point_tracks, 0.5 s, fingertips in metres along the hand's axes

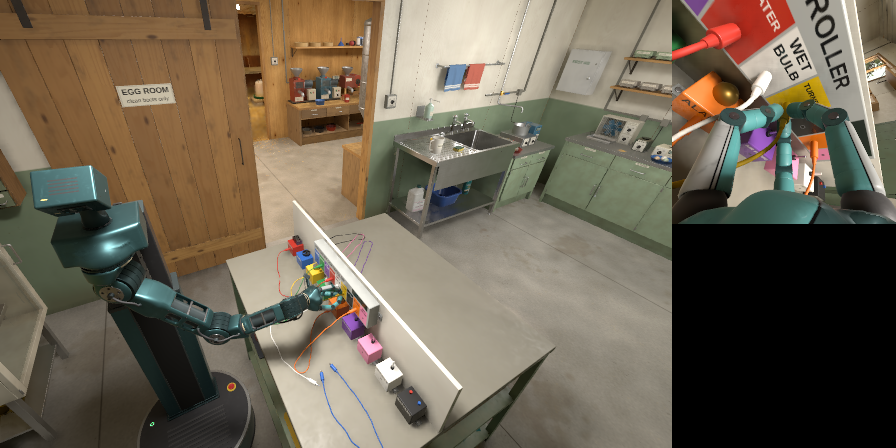R 10 284 1231, 87 0 50, 50 2 -86, 6, tips 0 -10 150, 11 6 150, -10 6 150. Base. Camera 1943, 3 -83 -56
0: (310.3, 297.7, 1.170)
1: (335.8, 293.3, 1.242)
2: (339.1, 294.7, 1.219)
3 thumb: (0.000, -0.010, 0.150)
4 index: (0.011, 0.006, 0.150)
5 middle: (-0.010, 0.006, 0.150)
base: (0.000, 0.000, 0.000)

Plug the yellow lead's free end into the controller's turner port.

0: (311.0, 297.4, 1.173)
1: (334.9, 292.1, 1.256)
2: (341.7, 295.1, 1.209)
3 thumb: (0.000, 0.019, 0.130)
4 index: (-0.024, -0.014, 0.118)
5 middle: (0.026, -0.015, 0.116)
base: (0.000, 0.000, 0.001)
